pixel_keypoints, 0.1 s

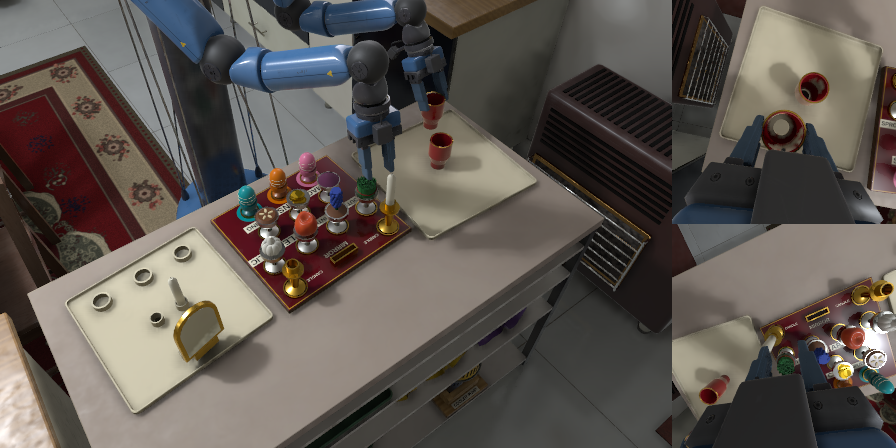R 85 -113 1146, 13 78 61, -91 34 -25, 39. L 244 -308 1415, 32 84 44, -78 49 -38, 56. Base. Camera 1029, -2 -64 -77

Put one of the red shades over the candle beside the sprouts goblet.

R510347488529419489504434488 L582235468584315470604299468 B500500500
